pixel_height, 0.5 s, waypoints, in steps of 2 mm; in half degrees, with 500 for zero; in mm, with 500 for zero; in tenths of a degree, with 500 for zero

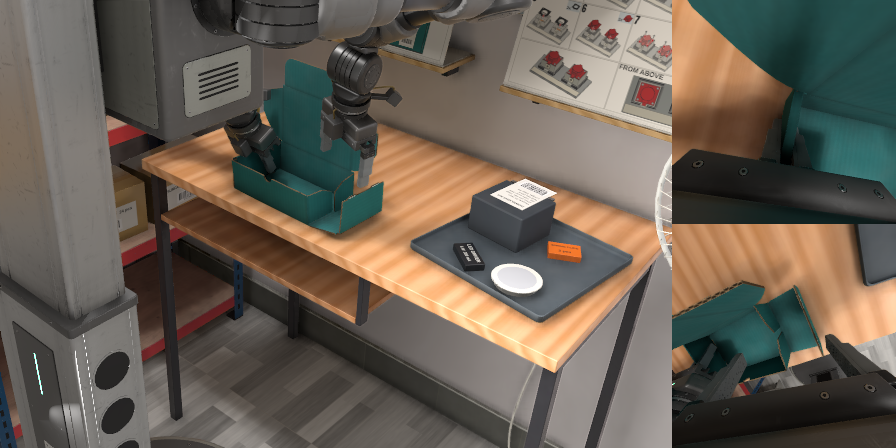R 47 648 1325, -3 97 23, 58 21 -79, 110. L -113 760 1522, 31 88 35, 75 0 -66, 9. Base. Camera 1584, 2 51 86, 100 -5 0

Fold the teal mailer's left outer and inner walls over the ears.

R345164465505475495500 L267166410503499498498
